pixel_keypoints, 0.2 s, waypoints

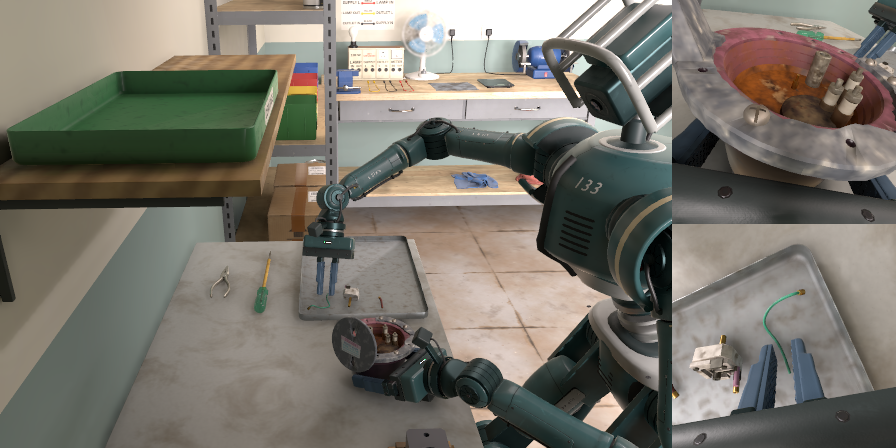R -23 148 1378, -7 100 -4, -98 -7 17, 16. L 76 260 1118, -73 3 68, 64 -32 70, 99. Base. Camera 703, -1 -92 -39

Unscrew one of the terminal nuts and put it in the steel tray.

R493517500496597500482595499 L595724500556690497522733503
